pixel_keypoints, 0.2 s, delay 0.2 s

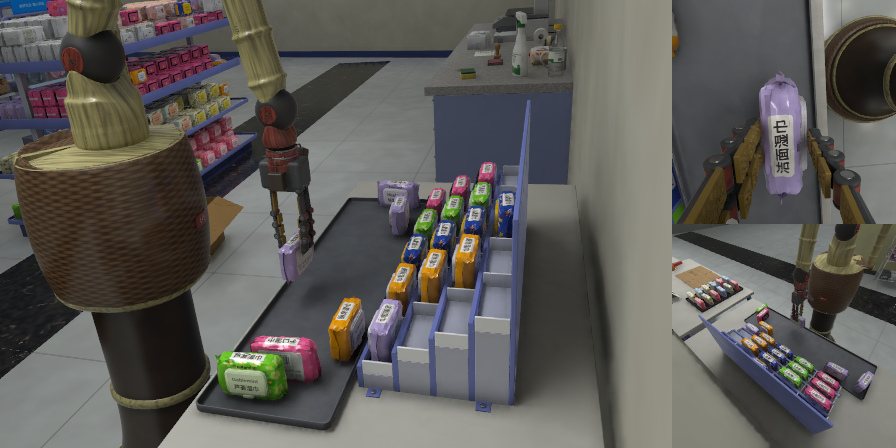R -88 33 1285, 9 91 40, -93 -6 36, 44. Base. Camera 678, -10 -91 -40

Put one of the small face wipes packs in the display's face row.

R473417427494503431467501430 B500500500
